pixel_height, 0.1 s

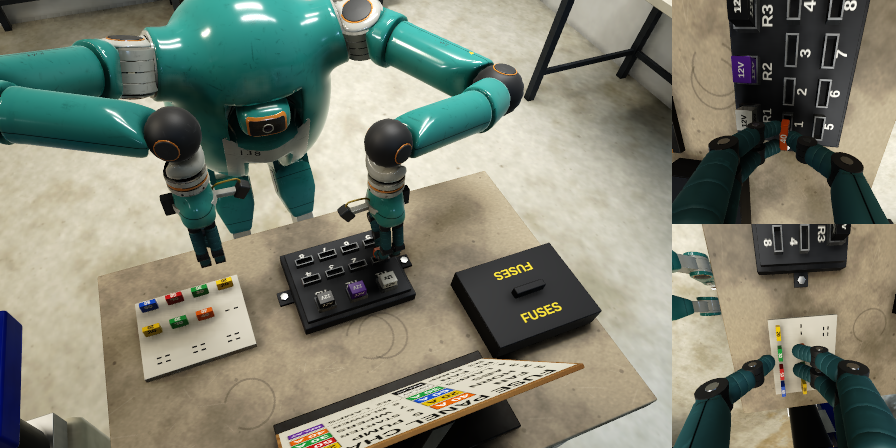R -199 669 465, 3 100 -8, 32 -8 -94, 18, tips 0 -18 145, 12 17 146, -12 17 147. L 96 733 517, 4 99 -10, -34 11 94, 2, tips 0 10 144, 12 -10 146, -12 -9 146. Base. Camera 814, 1 79 61, 100 -1 0

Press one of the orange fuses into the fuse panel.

R210247145500500500501t500500500i500500500m500500500 L380247074499501500498t500467476i500527484m500528484 B500500500
